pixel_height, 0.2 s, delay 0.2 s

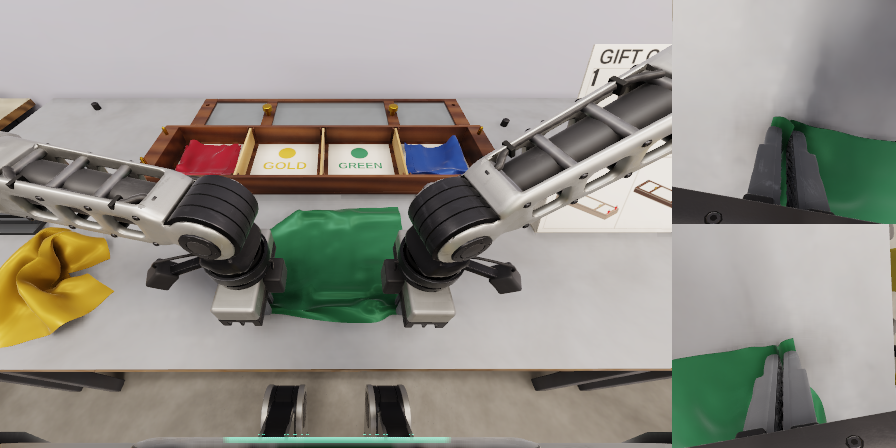R 103 395 151, -1 100 1, -1 0 -100, 2. L -110 395 153, 0 100 0, 1 0 100, 6. Base. Head 0 52. Camera 408, 0 79 61, 100 0 0

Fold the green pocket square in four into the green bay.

R402304012500500500502 L263302013500500500495 B500500500
